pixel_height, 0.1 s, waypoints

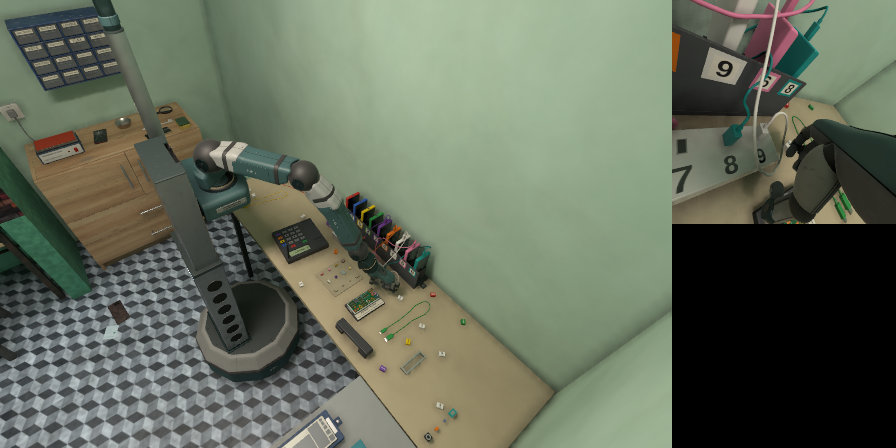R 208 1216 797, 0 100 0, 95 0 -32, 25, tips 16 19 106, 17 75 108, 6 44 74. Base. Camera 1249, 1 73 69, 100 -1 0

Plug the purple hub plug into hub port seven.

R382286040500500500501t500499500i500500500m500500500 B500500500
